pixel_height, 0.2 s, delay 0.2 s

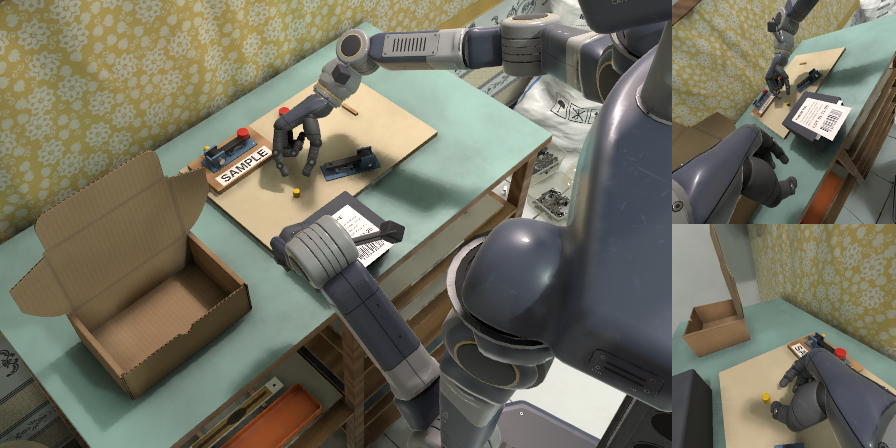R -102 1006 953, -3 77 -64, -100 0 4, 12, tips 15 28 124, 15 66 126, 6 44 74, -9 40 66, -21 39 60. L -58 931 663, 0 100 0, 31 0 -95, 10, tips 15 -29 124, 15 -65 126, 6 -43 74, -10 -40 66, -21 -39 60. Base. Camera 1056, -2 77 63, 100 3 0

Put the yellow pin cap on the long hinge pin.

R295183033500500500501t500500500i500500500m500500500r500500500l500500500 L314274125500500500501t500500500i500500500m500500500l500500500
